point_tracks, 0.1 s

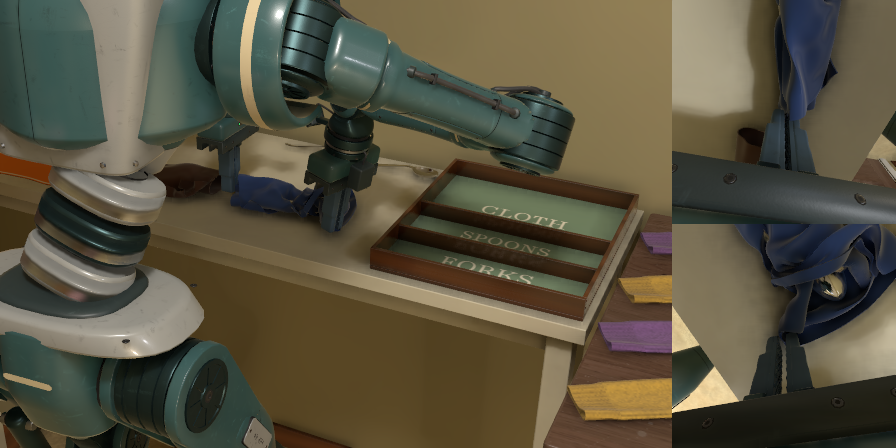R -5 -4 1510, -16 84 52, 65 -31 70, 7. L -168 -65 1607, -2 89 45, -43 40 -81, 2. Base. Camera 719, 1 -89 -46
0: (344.8, 149.4, 1.448)
1: (325.6, 222.8, 1.501)
2: (337.2, 217.3, 1.520)
10: (226.7, 110.3, 1.552)
11: (225.4, 184.3, 1.598)
12: (232.7, 179.1, 1.616)
base: (0.000, 0.000, 0.000)

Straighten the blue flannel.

0: (344.2, 148.9, 1.447)
1: (322.8, 223.3, 1.497)
2: (338.6, 215.9, 1.522)
10: (226.7, 110.3, 1.553)
11: (225.8, 184.0, 1.599)
12: (232.3, 179.3, 1.615)
